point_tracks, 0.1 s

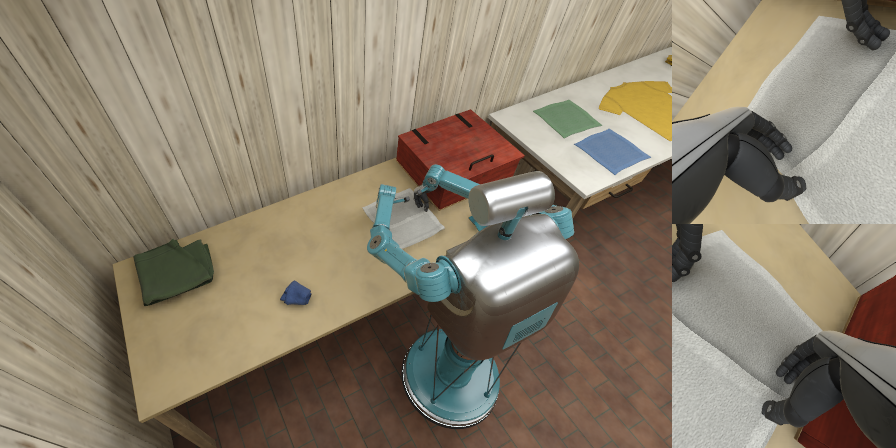R 404 -79 1907, 21 84 50, -38 -41 83, 36, tips 15 21 124, 21 72 125, 4 72 125. L 223 -8 1858, 15 86 49, 27 44 -86, 36, tips 15 -21 125, 21 -72 125, 4 -73 126. Base. Camera 2299, -4 -62 -78
0: (419.1, 183.1, 1.847)
1: (425.1, 208.2, 1.884)
2: (418.4, 203.7, 1.931)
3: (0.015, 0.021, 0.124)
4: (0.021, 0.072, 0.125)
5: (0.004, 0.072, 0.125)
10: (381.7, 197.8, 1.799)
11: (386.4, 224.0, 1.834)
12: (381.8, 218.6, 1.882)
13: (0.015, -0.021, 0.125)
14: (0.021, -0.072, 0.125)
15: (0.004, -0.073, 0.126)
base: (0.000, 0.000, 0.000)

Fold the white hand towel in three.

0: (418.4, 181.0, 1.847)
1: (423.0, 205.7, 1.894)
2: (416.3, 200.4, 1.938)
5: (0.004, 0.073, 0.125)
10: (380.3, 195.8, 1.800)
11: (384.3, 221.4, 1.845)
12: (379.7, 215.2, 1.890)
13: (0.015, -0.021, 0.124)
